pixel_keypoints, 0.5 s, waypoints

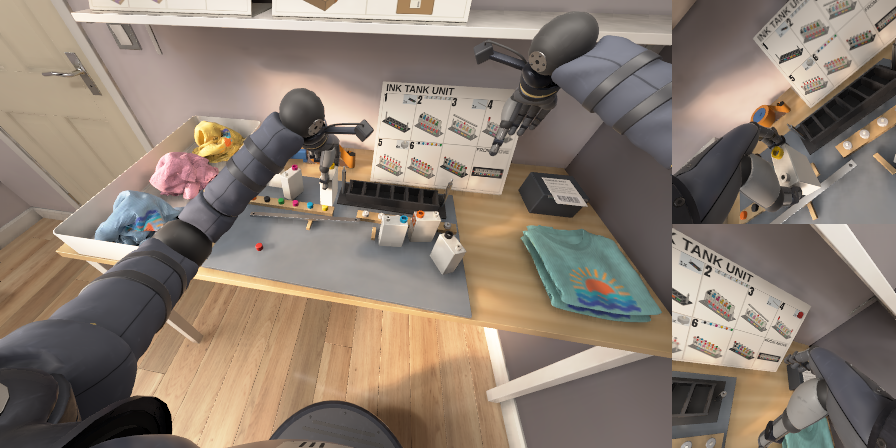R 369 -190 560, 0 67 74, 61 -59 53, 96, tips 15 -12 123, 21 106 124, 4 106 125, -13 107 122, -28 104 102. L -18 -120 618, -1 68 74, -23 72 -66, 54, tips 15 -12 125, 23 -80 125, 6 -80 125, -10 -42 56, -22 -42 51. Base. Head 10 48. Camera 540, 0 -67 -74

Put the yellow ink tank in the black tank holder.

R694284500 L552347604544421602546402580t503463491i498519497m499519495r500500500l500500500 B500500500
